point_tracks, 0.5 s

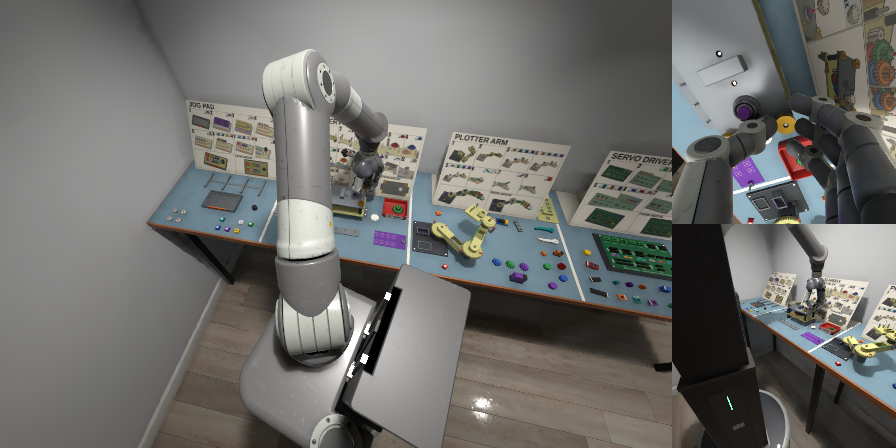R 111 -147 1014, 2 54 84, 56 -70 44, 19, tips 0 -20 175, 30 14 177, 0 23 178, -30 14 176. Base. Head -64 56. Camera 873, 0 -56 -83
0: (365.5, 164.1, 0.912)
1: (360.4, 189.3, 1.005)
2: (365.4, 183.0, 1.022)
3: (0.000, -0.020, 0.175)
4: (0.030, 0.014, 0.177)
5: (0.000, 0.023, 0.178)
6: (-0.030, 0.014, 0.176)
base: (0.000, 0.000, 0.000)
head: (-1.117, 0.976)

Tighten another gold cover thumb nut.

0: (364.4, 163.3, 0.917)
1: (359.6, 185.9, 1.017)
2: (365.7, 186.0, 1.015)
3: (0.000, -0.013, 0.172)
4: (0.030, 0.014, 0.176)
5: (0.000, 0.014, 0.176)
